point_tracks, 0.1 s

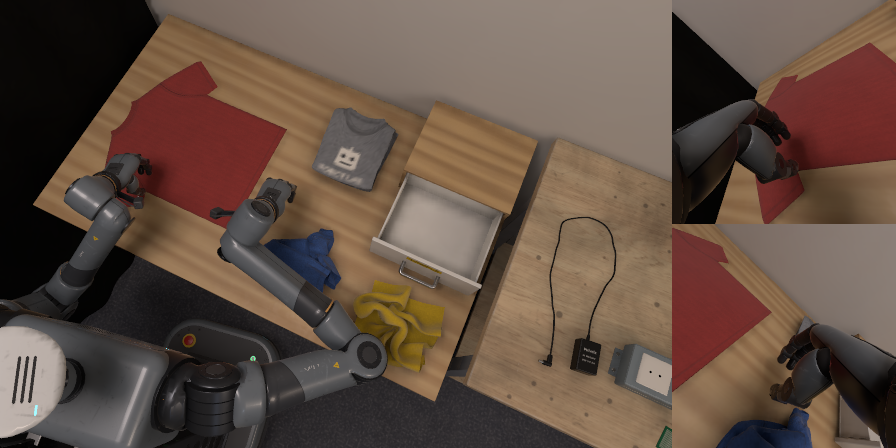R -150 -46 1146, 0 31 95, 31 -90 29, 34, tips 17 22 123, 26 72 125, 6 72 125, -15 73 121. L -484 -109 1179, 1 24 97, -6 97 -24, 34, tips 17 -21 124, 26 -71 125, 6 -72 124, -15 -72 121. Base. Camera 1196, 0 -30 -95
0: (266.5, 185.4, 1.032)
1: (269.4, 214.1, 1.138)
2: (277.1, 194.4, 1.154)
3: (0.017, 0.022, 0.123)
4: (0.026, 0.072, 0.125)
5: (0.006, 0.072, 0.125)
6: (-0.015, 0.073, 0.121)
10: (120.1, 161.9, 1.063)
11: (140.1, 189.6, 1.173)
12: (143.5, 169.3, 1.186)
13: (0.017, -0.021, 0.124)
14: (0.026, -0.071, 0.125)
15: (0.006, -0.072, 0.124)
16: (-0.015, -0.072, 0.121)
base: (0.000, 0.000, 0.000)

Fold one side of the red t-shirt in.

0: (246.7, 184.5, 1.045)
1: (251.2, 212.9, 1.152)
2: (259.4, 193.6, 1.167)
4: (0.026, 0.073, 0.125)
10: (106.6, 165.0, 1.074)
11: (127.5, 193.0, 1.183)
12: (130.2, 172.8, 1.197)
14: (0.025, -0.072, 0.125)
